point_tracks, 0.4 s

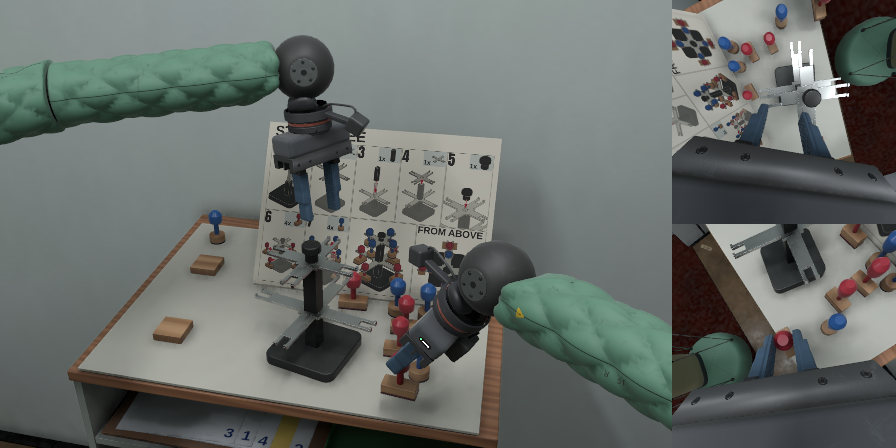R 91 181 957, -45 57 69, 59 -39 71, 25. L -24 -26 1059, 11 92 37, -75 32 -58, 43. Camera 726, -1 -88 -48
0: (452.3, 314.0, 0.874)
1: (393.4, 365.1, 0.941)
2: (410.5, 347.7, 0.973)
10: (309.4, 128.3, 1.015)
11: (302.8, 212.5, 1.041)
12: (334.9, 199.6, 1.078)

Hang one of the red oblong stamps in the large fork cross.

0: (368.0, 311.4, 0.858)
1: (321.0, 357.2, 0.936)
2: (330.5, 349.7, 0.950)
10: (316.8, 141.7, 1.123)
11: (326.0, 219.1, 1.125)
12: (352.8, 205.9, 1.165)
